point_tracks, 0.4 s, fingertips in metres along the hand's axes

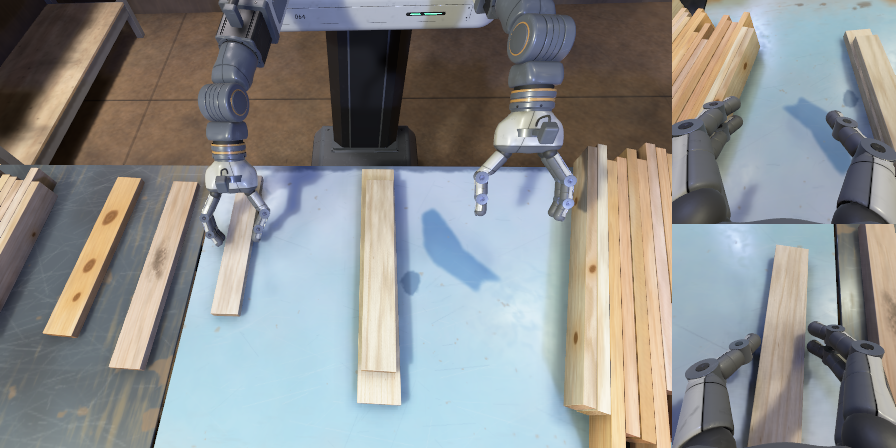R -192 22 696, 1 95 32, -99 4 -10, 52, tips 0 -35 146, 12 34 147, -12 34 147. L 291 -25 569, 0 97 25, -98 -4 19, 95, tips 0 57 146, 12 -55 147, -12 -55 146. Camera 637, -5 -48 -87
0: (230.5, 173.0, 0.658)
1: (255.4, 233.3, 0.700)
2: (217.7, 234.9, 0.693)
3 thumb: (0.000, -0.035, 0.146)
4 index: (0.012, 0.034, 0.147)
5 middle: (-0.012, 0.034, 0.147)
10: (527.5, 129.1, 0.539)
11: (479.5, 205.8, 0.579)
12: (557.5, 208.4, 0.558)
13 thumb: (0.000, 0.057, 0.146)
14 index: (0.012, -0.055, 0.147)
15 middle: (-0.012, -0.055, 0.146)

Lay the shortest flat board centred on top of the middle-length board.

0: (232.1, 175.9, 0.666)
1: (250.9, 235.7, 0.706)
2: (225.3, 236.8, 0.701)
3 thumb: (0.000, -0.024, 0.143)
4 index: (0.012, 0.024, 0.145)
5 middle: (-0.012, 0.025, 0.145)
10: (527.5, 129.1, 0.539)
11: (479.3, 205.8, 0.580)
12: (557.8, 208.4, 0.558)
14 index: (0.012, -0.056, 0.147)
15 middle: (-0.012, -0.056, 0.147)
